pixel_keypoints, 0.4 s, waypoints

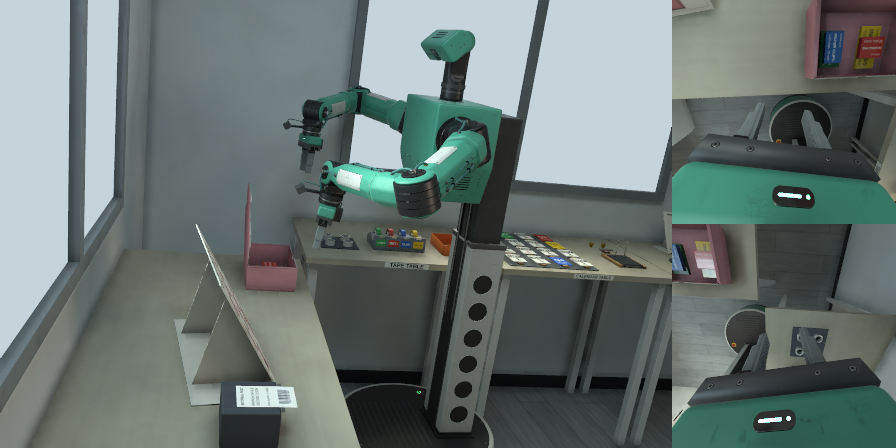R -109 -200 2347, -16 96 21, -39 -26 89, 46. L -53 50 1887, -28 91 31, 5 -31 95, 55. Base. Camera 737, 12 -96 -26

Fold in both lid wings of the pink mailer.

R456380468455433463443427464 L478458483466505488457516489 B500500500
